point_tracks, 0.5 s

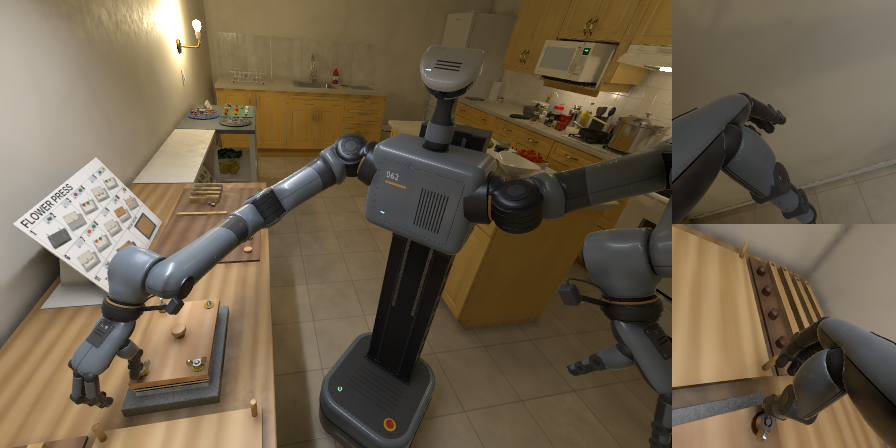R -400 295 574, -7 85 53, -46 44 -77, 37, tips 20 19 124, 26 72 125, 6 73 124, -13 40 66. L 411 263 458, -8 84 53, -42 -51 75, 96, tips 17 13 122, 29 -106 123, 6 -107 125, -18 -107 121. Camera 1548, 8 -85 -53
0: (95.1, 341.6, 0.511)
1: (132.0, 371.5, 0.596)
2: (100.9, 397.5, 0.552)
3: (0.020, 0.019, 0.124)
4: (0.026, 0.072, 0.125)
5: (0.006, 0.073, 0.124)
6: (-0.013, 0.040, 0.066)
10: (668.8, 351.8, 0.394)
11: (576.3, 368.6, 0.502)
12: (663.5, 444.1, 0.415)
13: (0.017, 0.013, 0.122)
14: (0.029, -0.106, 0.123)
15: (0.006, -0.107, 0.125)
16: (-0.018, -0.107, 0.121)

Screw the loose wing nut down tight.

0: (105.9, 325.2, 0.540)
1: (137.7, 356.6, 0.623)
2: (111.7, 379.0, 0.582)
3: (0.015, 0.023, 0.123)
4: (0.026, 0.073, 0.125)
6: (-0.013, 0.041, 0.066)
10: (667.6, 351.6, 0.394)
11: (575.4, 368.5, 0.502)
12: (662.4, 443.9, 0.415)
